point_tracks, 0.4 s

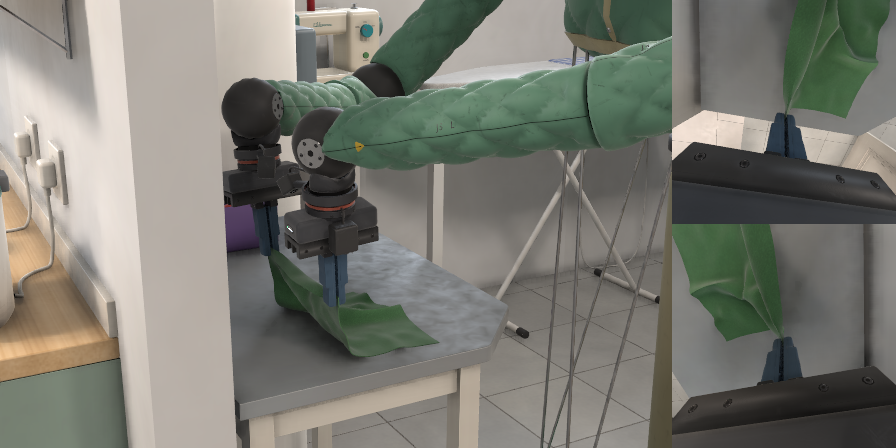R -100 34 1450, 10 97 22, -90 18 -40, 2. L -2 92 1259, 4 91 40, 90 -21 39, 2. Base. Camera 560, -2 -96 -30
0: (258.6, 166.8, 1.424)
1: (275.1, 244.1, 1.455)
2: (261.4, 246.9, 1.446)
10: (329.6, 208.8, 1.211)
11: (340.8, 291.6, 1.264)
12: (325.4, 295.6, 1.255)
base: (0.000, 0.000, 0.000)

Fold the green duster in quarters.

0: (246.0, 170.6, 1.412)
1: (258.7, 248.3, 1.446)
2: (246.1, 250.5, 1.438)
10: (314.9, 211.2, 1.207)
11: (325.4, 296.4, 1.255)
12: (311.4, 299.7, 1.247)
